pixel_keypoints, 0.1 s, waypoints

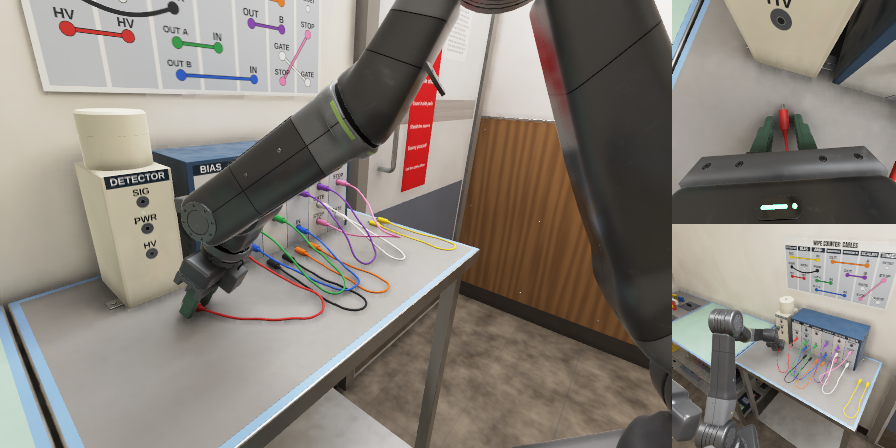R -228 129 560, -50 73 46, 33 -33 88, 28. Base. Camera 345, 3 -93 -36

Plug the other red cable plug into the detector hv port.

R386541500356621523364611478 B500500500
